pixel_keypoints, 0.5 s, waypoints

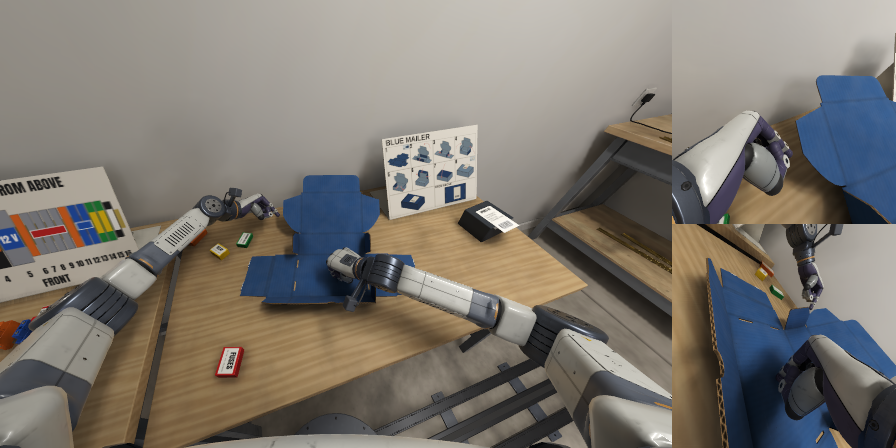R -2 157 691, -14 52 85, -75 -61 25, 0, tips 21 44 80, 17 48 125, 6 43 74, -10 40 66, -23 38 60. L -213 -34 798, 71 46 53, 0 76 -65, 0, tips 21 -44 80, 17 -47 124, 6 -43 75, -10 -40 66, -22 -39 59. Base. Head 0 45. Camera 615, 0 -71 -71

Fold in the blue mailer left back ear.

R505554510501580507496573508t500500500i499506502m500500500r500500500l500500500 L415456492446485449448479452t500501500i500500500m500500500r500500501l500500500 B500500500
